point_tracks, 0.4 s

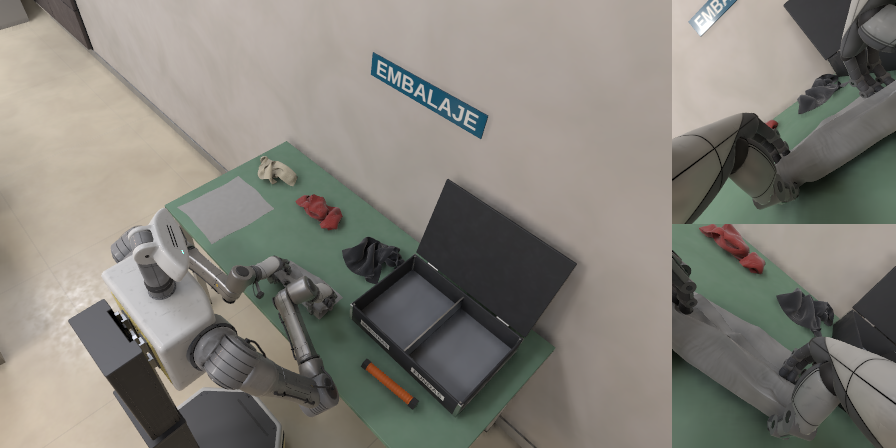R -67 305 1839, -9 71 70, 69 -46 56, 58, tips 13 14 133, 25 87 135, 7 88 135, -12 88 132. L -207 201 1919, 26 40 88, -65 75 -14, 32, tips 14 -23 135, 25 -71 136, 6 -72 136, -11 -63 132. Base. Camera 1603, 2 -67 -75
0: (319.3, 284.5, 1.755)
1: (309.6, 310.2, 1.817)
2: (324.4, 298.8, 1.860)
3: (0.013, 0.014, 0.133)
4: (0.025, 0.087, 0.135)
5: (0.007, 0.088, 0.135)
6: (-0.012, 0.088, 0.132)
10: (270.4, 264.6, 1.813)
11: (277.5, 279.5, 1.915)
12: (286.3, 269.4, 1.923)
13: (0.014, -0.023, 0.135)
14: (0.025, -0.071, 0.136)
15: (0.006, -0.072, 0.136)
16: (-0.011, -0.063, 0.132)
base: (0.000, 0.000, 0.000)

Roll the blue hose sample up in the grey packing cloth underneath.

0: (321.7, 282.7, 1.765)
1: (309.1, 309.9, 1.814)
2: (323.8, 300.1, 1.864)
3: (0.013, 0.014, 0.134)
10: (265.7, 270.2, 1.810)
11: (278.2, 279.4, 1.917)
12: (283.9, 271.7, 1.917)
13: (0.017, -0.050, 0.128)
14: (0.023, -0.056, 0.131)
15: (0.006, -0.063, 0.133)
